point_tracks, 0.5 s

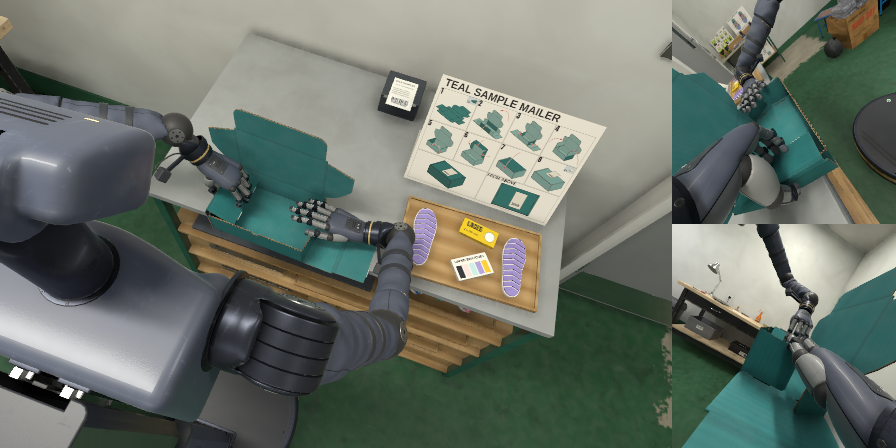R -53 37 1134, -70 27 66, -67 -57 -48, 28, tips 51 105 74, 27 143 96, 4 153 102, -18 145 97, -40 123 85. L -275 -67 1100, -11 46 88, -94 -34 6, 49, tips 15 -17 125, 21 -78 125, 4 -83 125, -13 -77 122, -28 -80 109. Base. Camera 1856, 10 -46 -88
0: (348.1, 224.8, 1.055)
1: (321.1, 242.0, 1.146)
2: (308.4, 231.9, 1.122)
3: (0.051, 0.105, 0.074)
4: (0.027, 0.143, 0.096)
5: (0.004, 0.153, 0.102)
6: (-0.018, 0.145, 0.097)
7: (-0.040, 0.123, 0.085)
10: (220.2, 169.7, 0.994)
11: (213.7, 192.0, 1.102)
12: (238.8, 201.2, 1.097)
13: (0.015, -0.017, 0.125)
14: (0.021, -0.078, 0.125)
15: (0.004, -0.083, 0.125)
16: (-0.013, -0.077, 0.122)
17: (-0.028, -0.080, 0.109)
base: (0.000, 0.000, 0.000)

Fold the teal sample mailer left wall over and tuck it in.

0: (347.9, 225.9, 1.063)
1: (321.0, 244.1, 1.152)
2: (308.1, 233.5, 1.128)
3: (0.053, 0.105, 0.074)
4: (0.027, 0.144, 0.097)
5: (0.004, 0.154, 0.102)
6: (-0.017, 0.145, 0.097)
7: (-0.041, 0.120, 0.088)
10: (224.4, 172.0, 0.996)
11: (220.4, 195.0, 1.104)
12: (239.6, 202.2, 1.100)
13: (0.016, -0.032, 0.122)
14: (0.021, -0.075, 0.125)
15: (0.004, -0.082, 0.125)
base: (0.000, 0.000, -0.001)
